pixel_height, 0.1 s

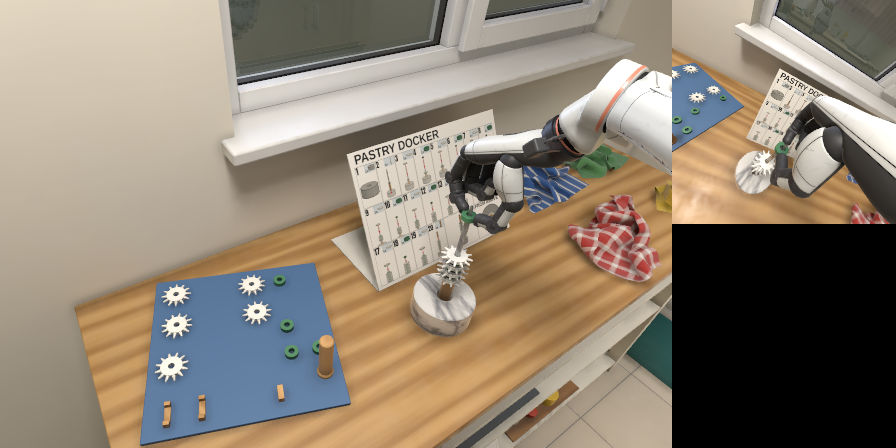R 251 474 579, -10 99 -9, -46 3 89, 8, tips 25 45 155, 25 86 157, 9 62 97, -14 59 86, -30 57 78. Base. Camera 725, 3 65 76, 100 -4 0

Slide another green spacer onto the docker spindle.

R465230223498500506492t500504499i500497499m500500500r500500500l501500500 B500500500
